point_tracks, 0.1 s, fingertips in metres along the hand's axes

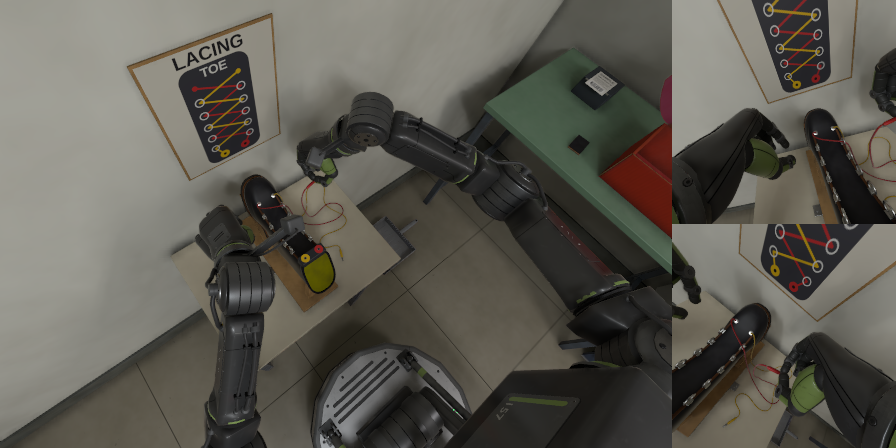R -43 -91 699, -4 61 79, -73 -56 39, 0, tips 17 38 106, 19 51 107, 6 43 68, -10 41 60, -22 41 54. L -178 7 634, 1 4 100, 70 71 -4, 4, tips 15 -32 125, 16 -60 125, 6 -44 74, -10 -40 66, -21 -39 60. Base. Camera 800, 11 -42 -90
0: (314.2, 132.9, 0.604)
1: (318.1, 182.2, 0.695)
2: (311.3, 177.4, 0.703)
3 thumb: (0.017, 0.038, 0.106)
4 index: (0.019, 0.051, 0.107)
5 middle: (0.006, 0.043, 0.068)
6 ring: (-0.010, 0.041, 0.060)
7 little: (-0.022, 0.041, 0.054)
10: (218.5, 224.1, 0.514)
11: (245.9, 231.2, 0.634)
12: (237.0, 222.1, 0.635)
13 thumb: (0.015, -0.032, 0.125)
14 index: (0.016, -0.060, 0.125)
15 middle: (0.006, -0.044, 0.074)
16 ring: (-0.010, -0.040, 0.066)
17 little: (-0.021, -0.039, 0.060)
base: (0.000, 0.000, 0.000)

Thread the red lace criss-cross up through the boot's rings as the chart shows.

0: (291.0, 147.0, 0.591)
1: (297.8, 195.5, 0.682)
2: (291.2, 190.4, 0.690)
3 thumb: (0.018, 0.040, 0.105)
4 index: (0.020, 0.048, 0.106)
5 middle: (0.006, 0.044, 0.068)
10: (219.8, 226.8, 0.522)
11: (246.6, 233.4, 0.642)
12: (237.7, 224.2, 0.643)
14 index: (0.016, -0.061, 0.125)
17 little: (-0.021, -0.039, 0.059)
